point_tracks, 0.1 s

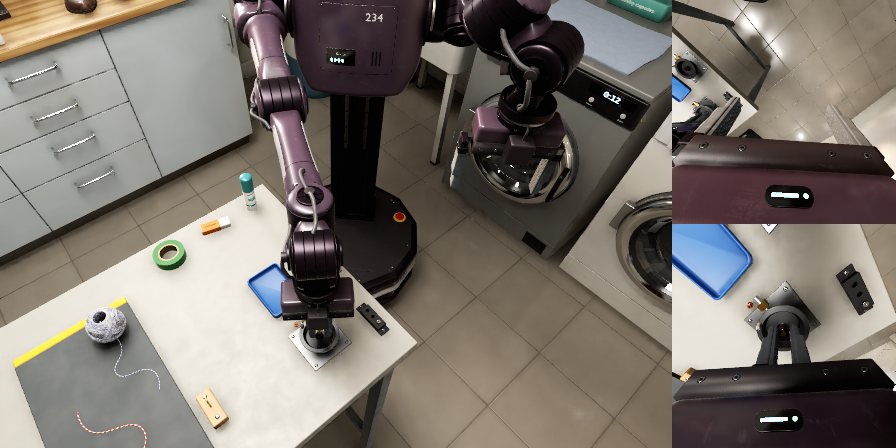R -28 181 774, 1 67 75, 100 -4 3, 14. L 244 -65 689, -1 62 79, 100 8 -6, 110. Camera 763, 0 -62 -79
0: (316.1, 289.3, 0.685)
1: (308.8, 328.6, 0.774)
2: (328.6, 327.6, 0.775)
10: (519.9, 118.0, 0.595)
11: (537.5, 183.9, 0.685)
12: (451.3, 177.5, 0.693)

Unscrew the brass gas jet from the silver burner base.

0: (315.6, 289.2, 0.685)
1: (309.5, 324.8, 0.779)
2: (327.5, 331.8, 0.770)
10: (519.7, 117.8, 0.594)
11: (537.4, 183.8, 0.685)
12: (451.1, 177.3, 0.693)
